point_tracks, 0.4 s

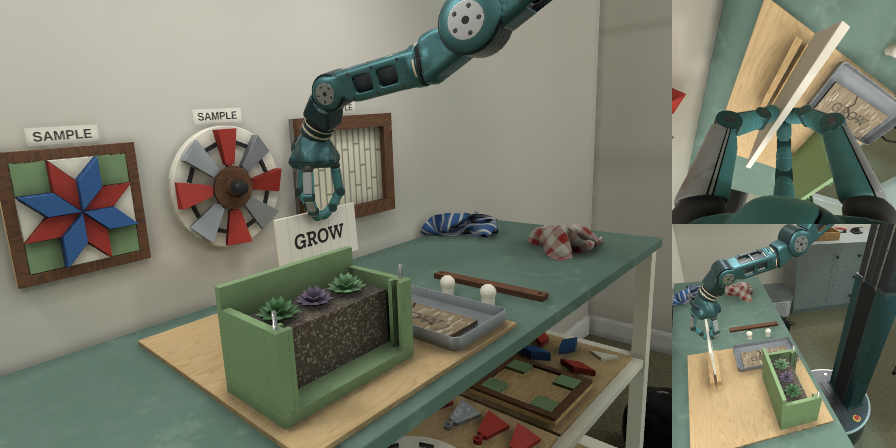R -34 -20 978, 7 98 21, 68 11 -73, 5, tips 0 -15 152, 8 4 149, -8 4 149. Base. Camera 361, -7 -98 -21
0: (313.1, 151.8, 0.953)
1: (313.6, 212.3, 0.987)
2: (321.9, 213.5, 0.969)
3: (0.000, -0.015, 0.152)
4: (0.008, 0.004, 0.149)
5: (-0.008, 0.004, 0.149)
base: (0.000, 0.000, 0.000)

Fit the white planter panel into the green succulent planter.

0: (313.5, 136.5, 0.912)
1: (314.9, 200.2, 0.945)
2: (321.9, 201.1, 0.931)
3: (0.000, 0.000, 0.144)
4: (0.007, -0.005, 0.147)
5: (-0.007, -0.004, 0.147)
